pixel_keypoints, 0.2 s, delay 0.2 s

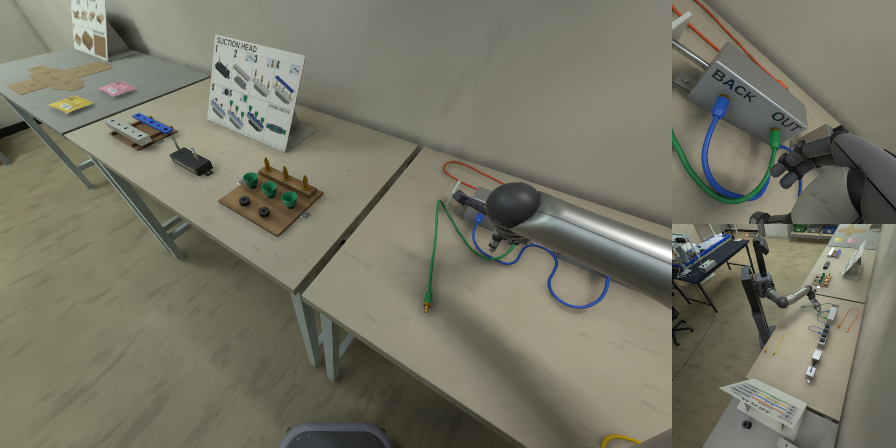R 351 40 560, 5 64 77, 88 -39 27, 32, tips 13 17 104, 20 61 105, 5 62 105, -8 34 56. Base. Head 0 49. Camera 1384, 0 -66 -75

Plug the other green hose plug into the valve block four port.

R678479478648548475653525492t500500500i500500500m500500500r500500500 B500500500 E500500
